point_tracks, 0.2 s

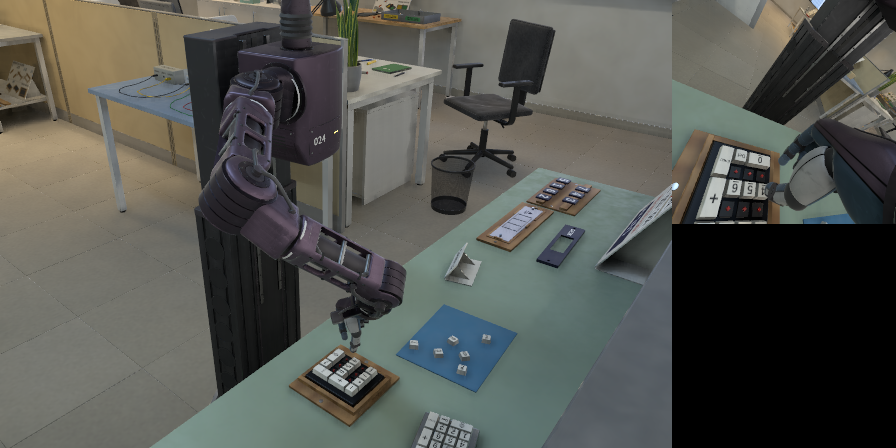R 24 213 1013, 0 89 45, -40 -41 82, 13, tips 13 21 104, 13 58 105, 6 37 62, -8 34 56, -18 33 50. Base. Camera 1502, 1 -88 -47
0: (348.8, 284.0, 0.959)
1: (351.8, 345.0, 0.999)
2: (344.2, 334.4, 1.027)
3: (0.013, 0.021, 0.104)
4: (0.013, 0.058, 0.105)
5: (0.006, 0.037, 0.062)
6: (-0.008, 0.034, 0.056)
7: (-0.018, 0.033, 0.050)
base: (0.000, 0.000, 0.000)

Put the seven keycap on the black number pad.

0: (361.7, 281.6, 0.965)
1: (360.6, 341.1, 1.009)
2: (358.7, 329.2, 1.038)
3: (0.013, 0.022, 0.104)
4: (0.012, 0.058, 0.105)
6: (-0.008, 0.033, 0.056)
